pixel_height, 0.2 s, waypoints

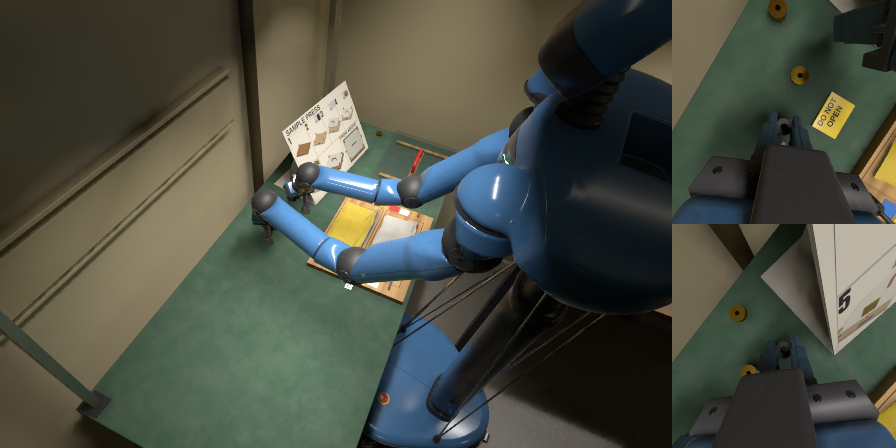R -57 1032 1013, -22 87 43, 90 1 44, 21. L -124 1035 873, 0 91 40, 100 1 -2, 21. Base. Camera 1069, 7 75 65, 100 -9 0

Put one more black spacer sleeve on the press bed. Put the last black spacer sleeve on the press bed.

R307186097500499498480 L281218094501500499479 B500500500
